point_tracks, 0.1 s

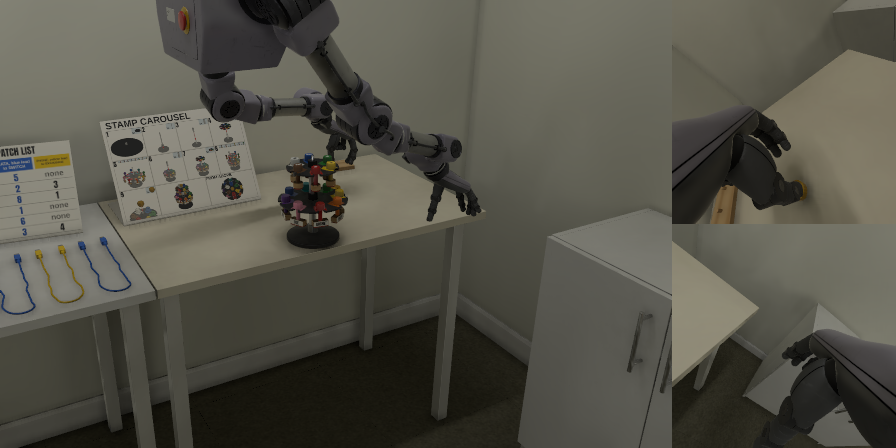R 295 -29 1837, -1 91 41, 87 -19 45, 96, tips 15 -12 123, 26 105 124, 5 106 125, -16 106 122, -40 102 103. L 16 -190 2123, -1 91 41, -84 22 -50, 43, tips 15 -18 125, 23 -76 125, 5 -76 126, -11 -40 66, -27 -37 59. Base. Camera 1608, 1 -91 -41
0: (450.9, 168.8, 1.789)
1: (429.4, 216.1, 1.811)
2: (464.8, 208.0, 1.863)
3: (0.015, -0.012, 0.123)
4: (0.026, 0.105, 0.124)
5: (0.005, 0.106, 0.125)
6: (-0.016, 0.106, 0.122)
7: (-0.040, 0.102, 0.103)
10: (340.7, 122.0, 2.074)
11: (331.6, 162.2, 2.108)
12: (348.9, 158.5, 2.139)
13: (0.015, -0.018, 0.125)
14: (0.023, -0.076, 0.125)
15: (0.005, -0.076, 0.126)
16: (-0.011, -0.040, 0.066)
17: (-0.027, -0.037, 0.059)
base: (0.000, 0.000, 0.000)

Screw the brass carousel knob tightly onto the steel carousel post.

0: (450.9, 168.8, 1.789)
1: (429.5, 216.1, 1.811)
2: (464.8, 207.9, 1.863)
10: (335.6, 128.8, 2.112)
11: (327.2, 168.4, 2.143)
12: (343.4, 164.4, 2.179)
13: (0.015, -0.017, 0.125)
14: (0.023, -0.075, 0.125)
